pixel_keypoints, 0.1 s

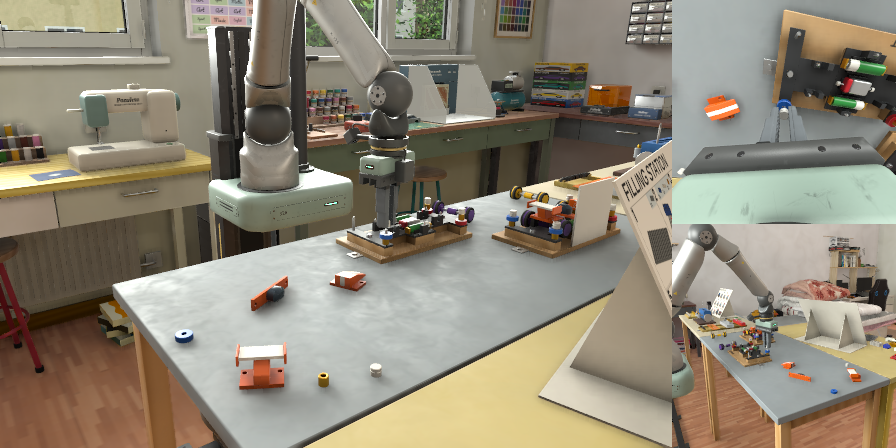R 93 -9 973, 0 95 31, 63 -24 74, 13. Camera 373, 0 -95 -31

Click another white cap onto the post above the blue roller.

R550397501545494506552491496
